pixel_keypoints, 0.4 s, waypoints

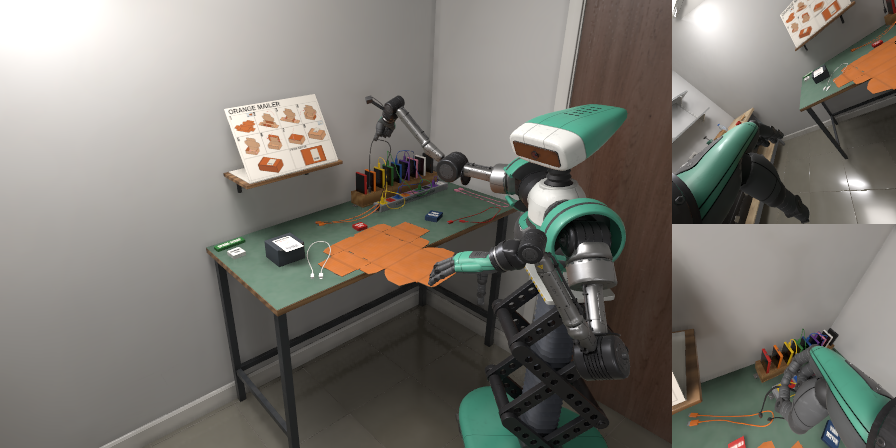R 165 -352 2034, -36 81 46, 21 -41 89, 0, tips 18 41 105, 19 54 107, 7 44 64, -10 43 56, -22 41 51. L 294 155 1151, -19 82 54, 83 43 -36, 96, tips 15 12 123, 21 -106 124, 4 -106 125, -13 -107 122, -28 -104 102. Base. Camera 1763, -4 -91 -42

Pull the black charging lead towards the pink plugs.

R540337503t500503499i500496498m500500501r500500500l501499501 L637536500 B500500500
